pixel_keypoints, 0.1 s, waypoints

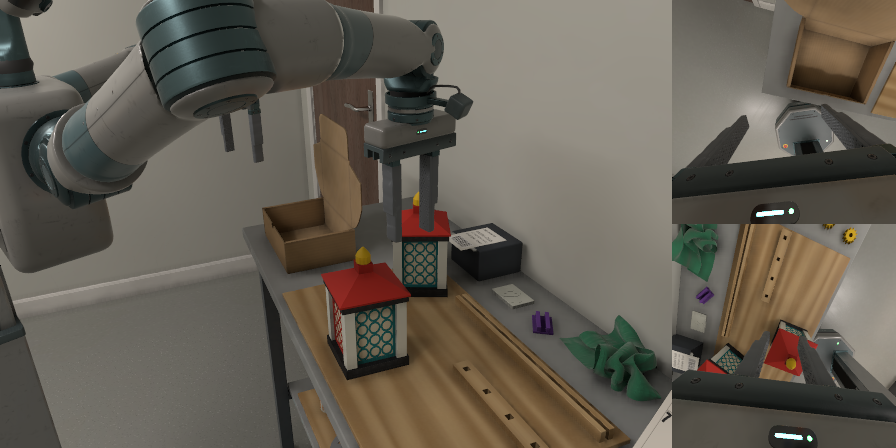R 112 5 852, 5 91 40, -85 25 -46, 50. L -233 -182 1423, 5 91 40, 64 28 -72, 128. Base. Camera 633, -5 -91 -40

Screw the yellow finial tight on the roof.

done
